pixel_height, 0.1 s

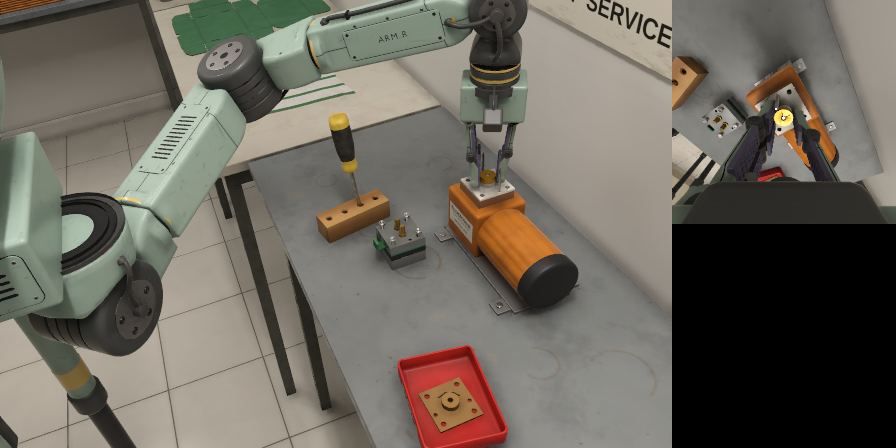R 166 530 722, 0 100 0, 98 0 -21, 22. Base. Camera 665, -7 64 76, 99 11 0

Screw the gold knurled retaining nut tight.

R487168135501505500492 B500500500
